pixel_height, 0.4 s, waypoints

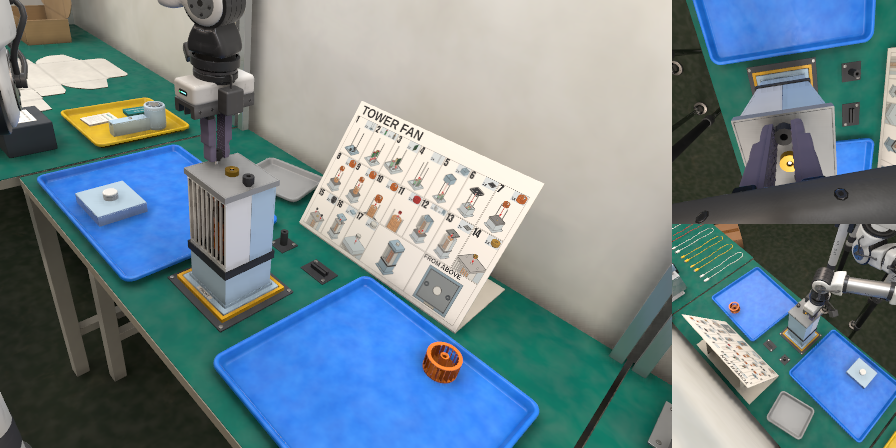R -146 349 691, 0 100 1, 64 -1 76, 15. Base. Camera 607, 7 56 83, 99 -13 0

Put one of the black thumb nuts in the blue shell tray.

R215138277500500500485 B500500500
